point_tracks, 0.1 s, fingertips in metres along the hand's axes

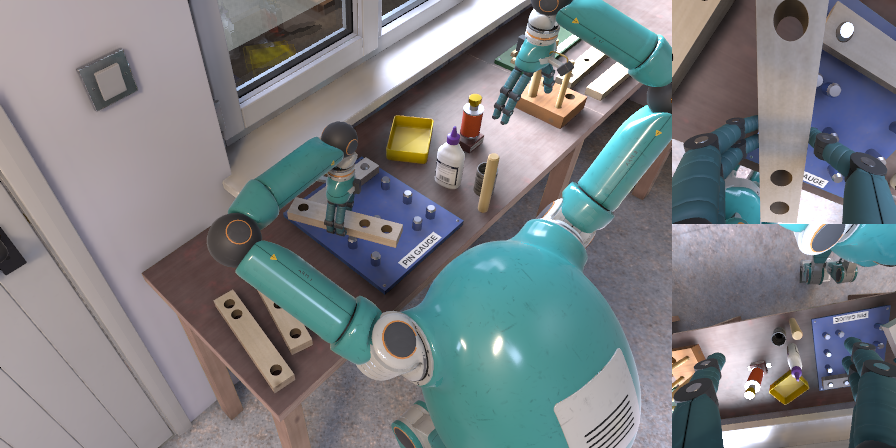R 399 -260 1208, 5 66 75, -80 48 -37, 126, tips 0 -75 146, 12 74 147, -12 74 147. L 16 -11 1299, 4 66 75, 36 -71 60, 44, tips 0 31 145, 12 -30 146, -12 -30 146. Base. Camera 1095, -5 -66 -75
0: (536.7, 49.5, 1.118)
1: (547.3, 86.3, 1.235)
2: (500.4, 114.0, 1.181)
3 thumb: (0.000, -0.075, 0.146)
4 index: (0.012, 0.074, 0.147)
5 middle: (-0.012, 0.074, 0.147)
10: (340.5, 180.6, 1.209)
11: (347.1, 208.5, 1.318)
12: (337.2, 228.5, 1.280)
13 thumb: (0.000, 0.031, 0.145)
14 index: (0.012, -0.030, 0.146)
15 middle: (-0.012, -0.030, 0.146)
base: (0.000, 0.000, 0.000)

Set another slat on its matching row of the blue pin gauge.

0: (536.7, 49.5, 1.118)
1: (547.2, 86.3, 1.235)
2: (500.4, 114.0, 1.181)
10: (356.1, 175.1, 1.205)
11: (358.2, 205.1, 1.311)
12: (356.3, 221.3, 1.279)
13 thumb: (0.000, 0.004, 0.135)
14 index: (0.012, -0.008, 0.141)
15 middle: (-0.012, -0.008, 0.141)
